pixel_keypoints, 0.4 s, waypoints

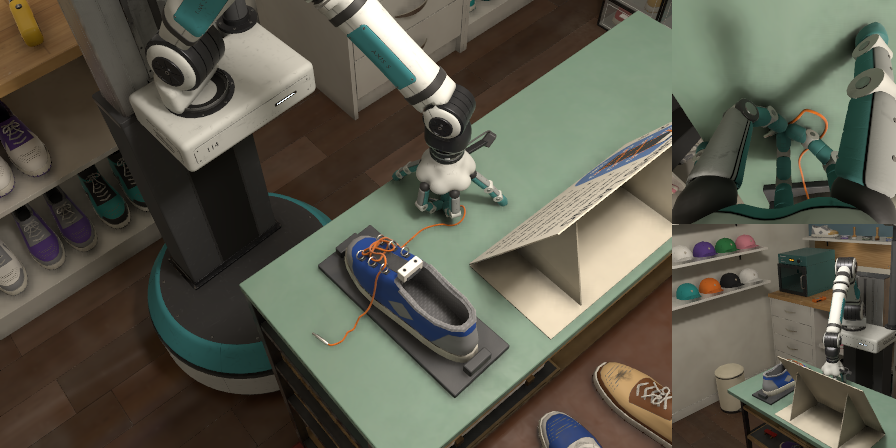R 205 -38 1374, 9 57 81, -35 78 -51, 3, tips 0 -8 134, 103 -33 137, 6 7 134, -7 8 134, -104 -34 137. Base. Camera 1114, -8 -58 -81

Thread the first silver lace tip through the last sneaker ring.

R608399489608456488604466490t500504496i494502504m496496496r504496496l509503506 B500500500
